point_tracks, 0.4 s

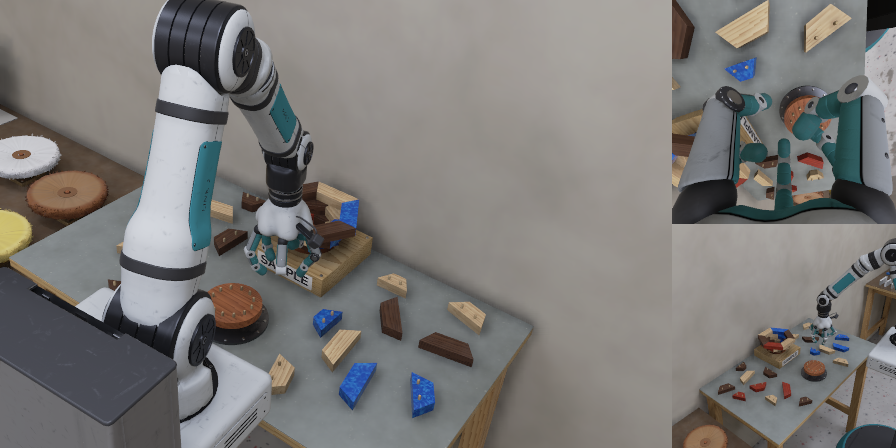R -101 77 1398, -8 81 57, -95 -23 20, 57, tips 0 -36 147, 26 -8 108, 22 30 147, -21 30 147, -25 -9 108. Base. Camera 1048, 8 -81 -58
0: (283.6, 211.3, 1.329)
1: (300.4, 269.0, 1.391)
2: (261.9, 258.9, 1.406)
3: (0.000, -0.036, 0.147)
4: (0.026, -0.008, 0.108)
5: (0.022, 0.030, 0.147)
6: (-0.021, 0.030, 0.147)
7: (-0.025, -0.009, 0.108)
base: (0.000, 0.000, 0.000)

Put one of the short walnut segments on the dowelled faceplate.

0: (221.5, 215.1, 1.365)
1: (241.5, 268.1, 1.435)
2: (201.8, 264.0, 1.435)
5: (0.021, 0.029, 0.147)
6: (-0.021, 0.029, 0.147)
7: (-0.026, -0.009, 0.109)
